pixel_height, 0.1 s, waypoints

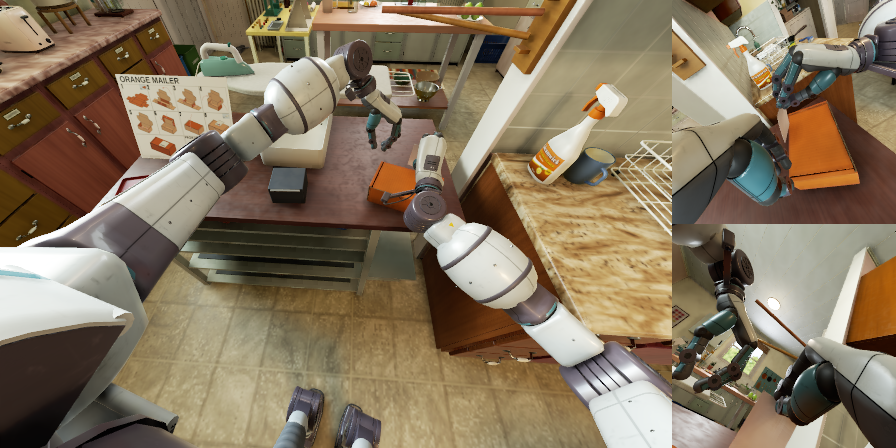R 272 422 579, 29 43 85, 13 -90 41, 0, tips 21 47 153, 30 60 154, 6 60 154. L 147 462 652, -4 100 -2, -100 -4 6, 12, tips 21 -42 153, 30 -74 154, 6 -75 154. Base. Head 18 55. Camera 625, 0 82 57, 100 0 0

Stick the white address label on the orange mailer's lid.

R424149198497486494500t502505498i499497499m500500500 L379143163500501501501t500501500i500500500m500500500 B500500500 E501499
